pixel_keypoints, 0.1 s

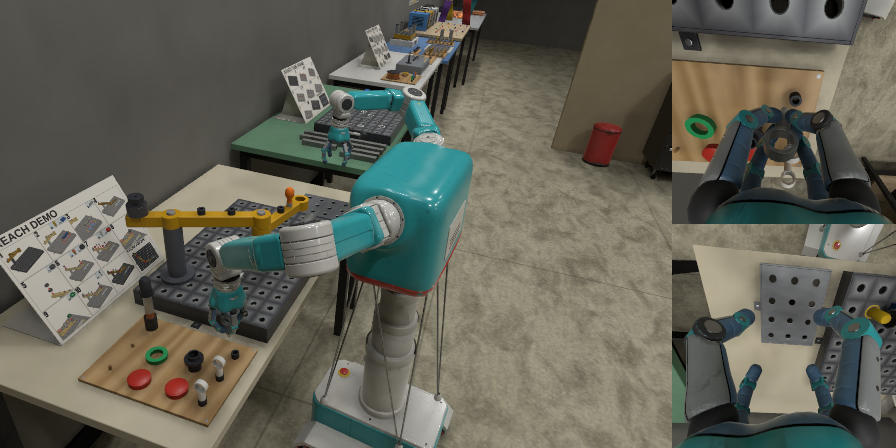R 3 -241 1784, -8 86 50, -85 20 -49, 80, tips 0 -47 123, 47 0 123, 0 47 123, -47 0 123. L -260 248 1166, -8 86 50, 86 -20 48, 10, tips 0 11 123, 12 0 123, 0 -13 123, -12 0 123. Base. Camera 868, 7 -86 -50

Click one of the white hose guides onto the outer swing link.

R503355500510399499489404502i501500500m500500500r500500500 L382568510388626507380629512t500488493i481500489m499519489r515500491 B500500500
